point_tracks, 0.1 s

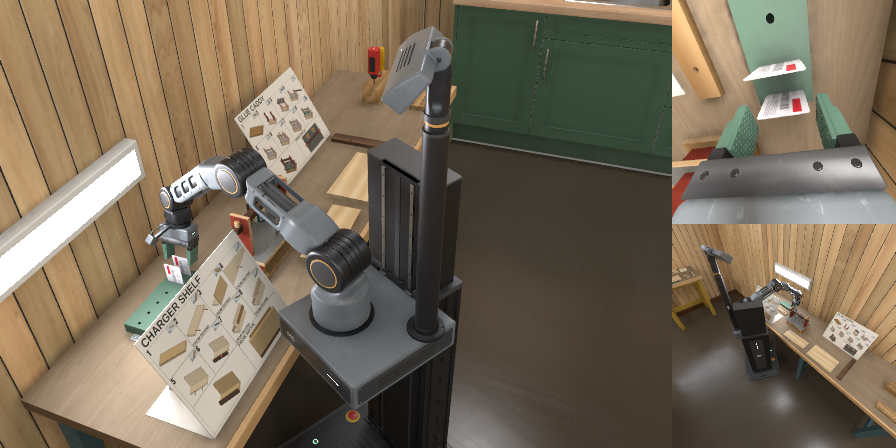R -446 92 1900, -4 89 45, -92 -21 34, 68. Base. Camera 1305, -5 -79 -61
0: (177.2, 217.8, 1.846)
1: (192.8, 258.6, 1.885)
2: (167.4, 251.6, 1.915)
base: (0.000, 0.000, 0.000)

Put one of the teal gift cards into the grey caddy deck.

0: (177.4, 217.7, 1.846)
1: (192.6, 258.4, 1.886)
2: (168.1, 251.7, 1.915)
